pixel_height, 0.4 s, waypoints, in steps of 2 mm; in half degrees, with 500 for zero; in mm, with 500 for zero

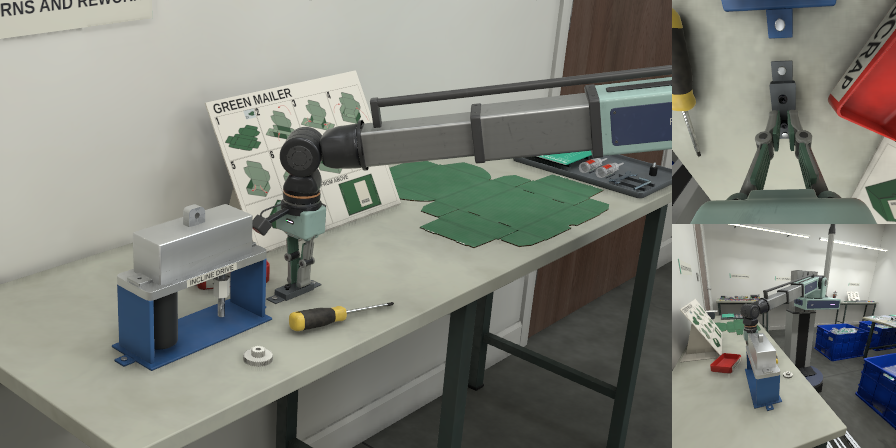R -28 772 1655, 0 100 0, -73 0 68, 9. Camera 1581, 2 38 93, 100 -5 0

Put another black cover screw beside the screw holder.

R298275404500500500512
